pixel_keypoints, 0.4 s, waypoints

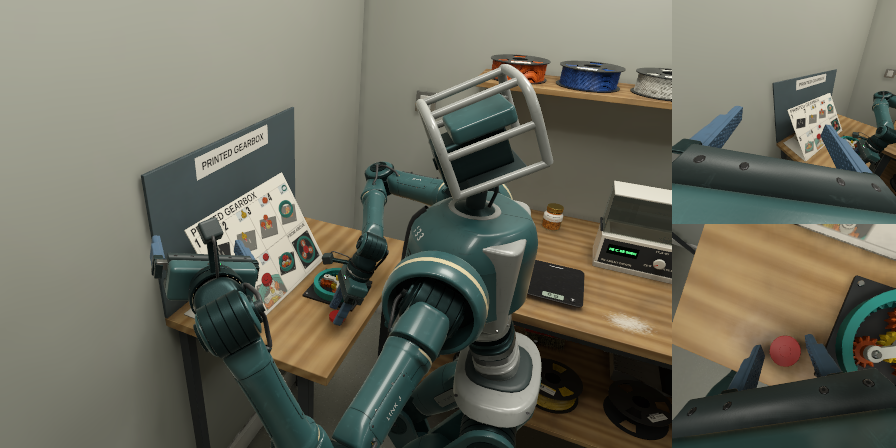R 1 228 1285, -41 83 38, -14 -47 87, 58. L -203 34 738, -39 -38 84, 89 7 45, 110. Base. Camera 1653, 3 -88 -47

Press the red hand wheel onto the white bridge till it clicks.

R519579503502648503497620503 B500500500
